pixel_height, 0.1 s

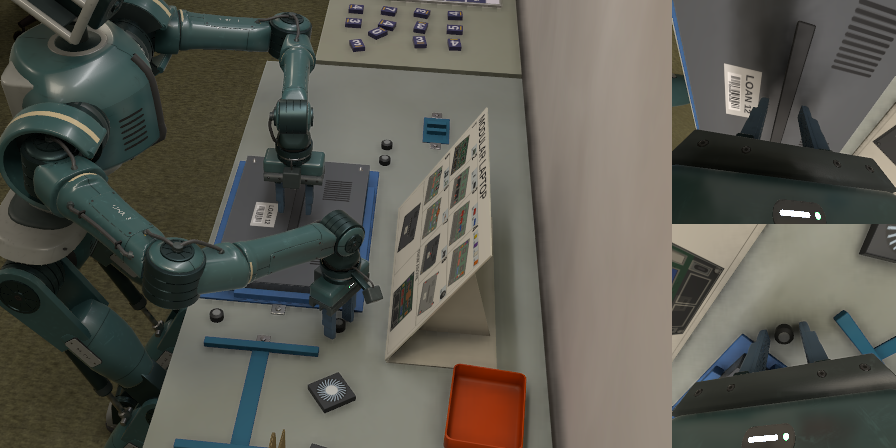R 27 1213 1180, 0 100 0, -61 0 -79, 42. L -59 1163 1444, 0 100 0, 99 0 -11, 42. Base. Camera 1220, 1 64 77, 100 -2 0

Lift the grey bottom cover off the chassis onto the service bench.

L295209047499499500470
